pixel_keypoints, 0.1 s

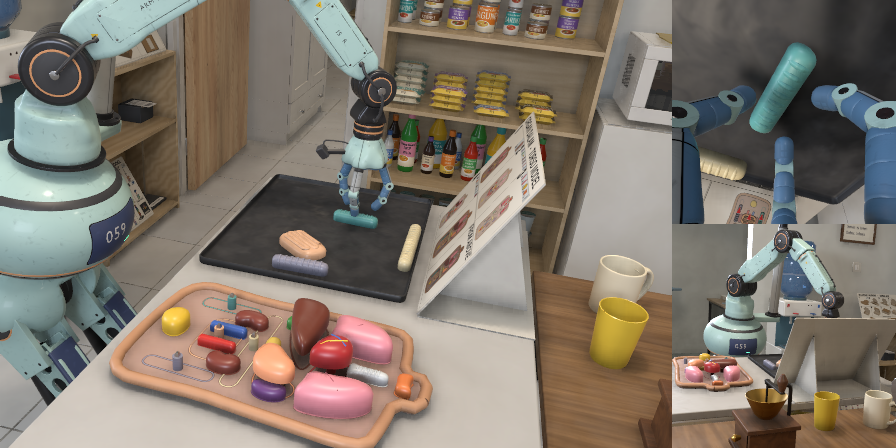R 49 -42 1342, -9 90 43, 31 -38 87, 52, tips 0 -34 147, 29 17 147, -29 17 147. Base. Camera 582, 8 -90 -43

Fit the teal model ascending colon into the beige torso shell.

R528400506517491504526470508t500500500i500500500m500500500 B500500500
